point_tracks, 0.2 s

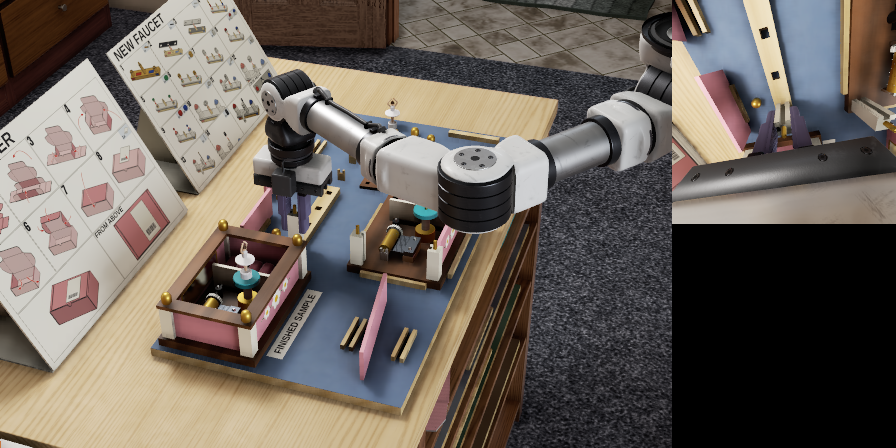R -63 -2 1747, 2 82 57, 94 18 -30, 18. Base. Camera 1060, -2 -82 -57
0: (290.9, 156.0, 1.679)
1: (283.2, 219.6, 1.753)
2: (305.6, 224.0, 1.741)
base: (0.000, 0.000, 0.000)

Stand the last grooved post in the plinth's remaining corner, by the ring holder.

0: (291.8, 143.3, 1.668)
1: (286.2, 208.6, 1.740)
2: (304.4, 211.5, 1.733)
